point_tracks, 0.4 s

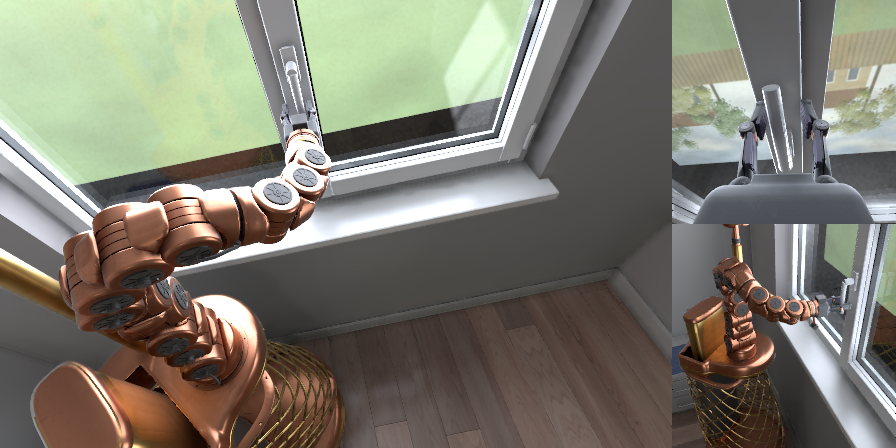R -91 -270 759, -16 -77 61, -98 17 -5, 42. Camera 819, -13 -60 -79
0: (301.7, 139.9, 0.686)
1: (309.7, 106.7, 0.761)
2: (283.5, 110.6, 0.758)

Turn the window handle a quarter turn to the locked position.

0: (303.8, 153.0, 0.659)
1: (315.3, 116.7, 0.735)
2: (281.5, 121.7, 0.731)
